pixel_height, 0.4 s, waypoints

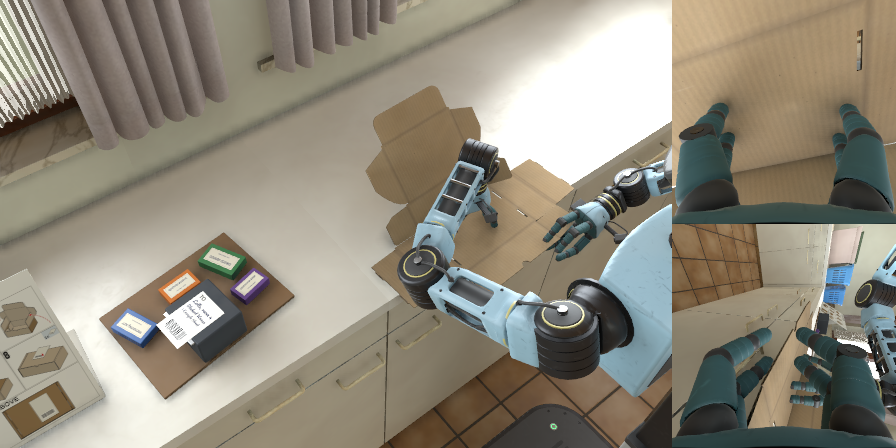R 442 1106 861, -81 34 -47, -30 -94 -17, 24, tips 18 -20 131, 19 20 131, -19 20 131, -19 -20 131. L 250 1105 929, 0 100 0, -93 0 -38, 112, tips 19 66 131, 19 -66 131, -19 -66 131, -19 66 131. Base. Camera 1119, -4 76 65, 100 5 0

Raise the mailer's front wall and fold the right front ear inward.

R551224067500500500499i500499500m500500500r500500500 L463228006500500500489t500498500i500507502m500501501r500496501 B500500500
